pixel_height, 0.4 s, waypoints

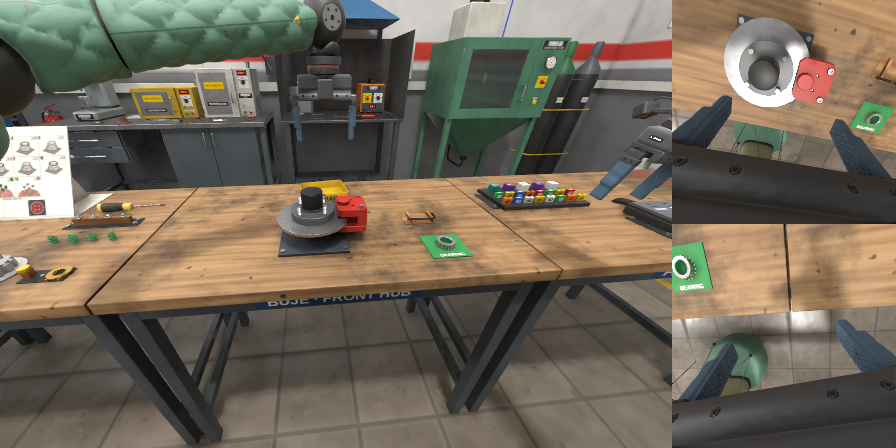R 567 204 448, -15 98 16, 97 11 23, 110. L -26 123 603, 0 100 0, 99 0 10, 110. Base. Head -6 31. Camera 410, 0 52 85, 100 0 0

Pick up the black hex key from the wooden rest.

R578211140510479502500 L324133287 B500500500
